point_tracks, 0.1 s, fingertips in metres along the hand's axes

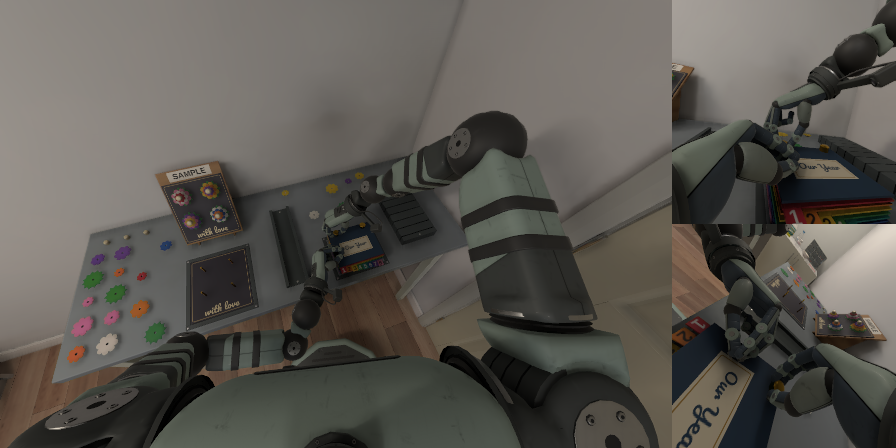R 1 29 722, 0 55 84, -99 9 -6, 10, tips 11 27 104, 19 47 104, 6 52 105, -8 34 48. L 13 82 687, 73 -29 62, 50 85 -19, 0, tips 13 -35 104, 20 -41 105, 5 -43 105, -9 -35 50. Base. Head -6 57. Camera 686, 0 -54 -84
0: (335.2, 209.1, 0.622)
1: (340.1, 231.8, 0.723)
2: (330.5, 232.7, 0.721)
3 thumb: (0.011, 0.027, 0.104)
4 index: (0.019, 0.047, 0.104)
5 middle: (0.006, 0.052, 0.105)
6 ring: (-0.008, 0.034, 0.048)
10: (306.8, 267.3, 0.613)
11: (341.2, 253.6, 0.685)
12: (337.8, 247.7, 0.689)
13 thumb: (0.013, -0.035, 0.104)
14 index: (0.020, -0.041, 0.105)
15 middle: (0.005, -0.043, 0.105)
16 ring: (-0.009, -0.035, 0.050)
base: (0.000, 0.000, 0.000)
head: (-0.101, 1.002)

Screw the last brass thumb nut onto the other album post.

0: (335.0, 208.7, 0.623)
1: (338.6, 232.2, 0.723)
2: (332.2, 231.5, 0.724)
3 thumb: (0.020, 0.045, 0.098)
4 index: (0.019, 0.042, 0.102)
5 middle: (0.005, 0.042, 0.101)
6 ring: (-0.008, 0.035, 0.048)
10: (307.1, 267.8, 0.617)
11: (341.1, 254.7, 0.690)
12: (337.7, 248.7, 0.694)
13 thumb: (0.013, -0.038, 0.103)
14 index: (0.020, -0.040, 0.105)
15 middle: (0.005, -0.039, 0.104)
